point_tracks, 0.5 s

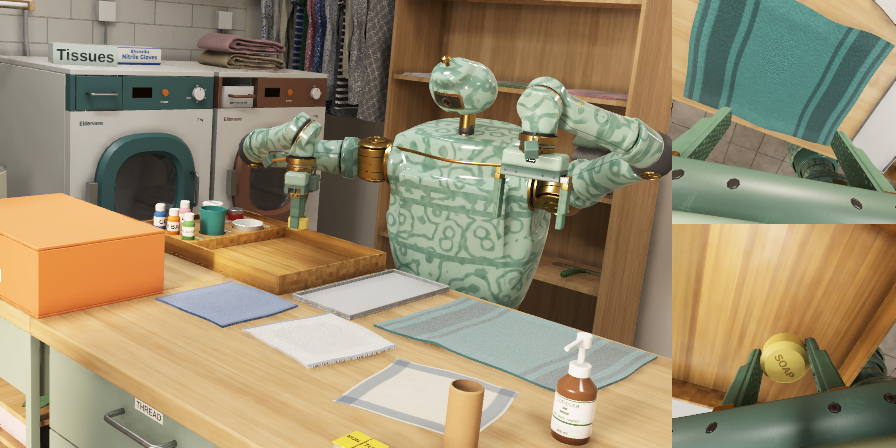R -92 -7 1999, -7 97 22, 16 -20 97, 46. L 353 -14 1565, -8 97 21, -84 -18 52, 110. Base. Camera 545, 8 -97 -22
0: (299.2, 169.5, 1.973)
1: (293.0, 222.7, 1.967)
2: (298.8, 217.1, 2.031)
10: (535.4, 150.9, 1.539)
11: (494.1, 209.6, 1.599)
12: (561.5, 221.9, 1.531)
base: (0.000, 0.000, 0.000)

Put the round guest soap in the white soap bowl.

0: (273.3, 161.7, 2.057)
1: (264.3, 212.3, 2.053)
2: (276.2, 208.3, 2.111)
10: (535.4, 150.9, 1.540)
11: (494.2, 209.6, 1.599)
12: (561.6, 221.9, 1.531)
